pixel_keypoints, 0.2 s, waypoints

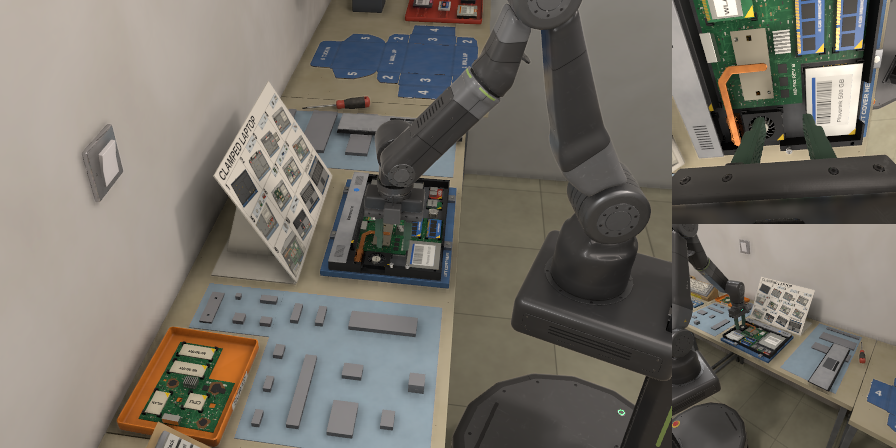R 114 35 1407, 2 79 61, 98 9 -16, 42. Base. Camera 1744, -2 -80 -60

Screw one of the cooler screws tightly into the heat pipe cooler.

R572475469561548468579551471 B500500500
